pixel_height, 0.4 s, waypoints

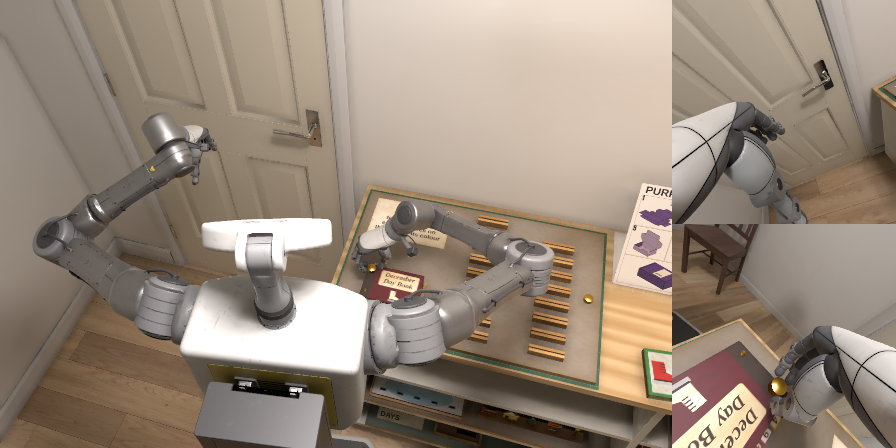R 13 1431 998, 0 100 0, -100 0 5, 26, tips 15 30 134, 26 75 136, 6 71 134, -11 46 61. L -413 1126 1128, 0 100 0, -15 0 -99, 104, tips 9 10 133, 25 -112 135, 7 -113 135, -11 -113 131. Base. Camera 1523, -5 78 63, 100 6 0

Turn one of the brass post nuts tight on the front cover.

R372264094500481500503t500498501i500499500m501503501r500498509 L204162397 B500500500
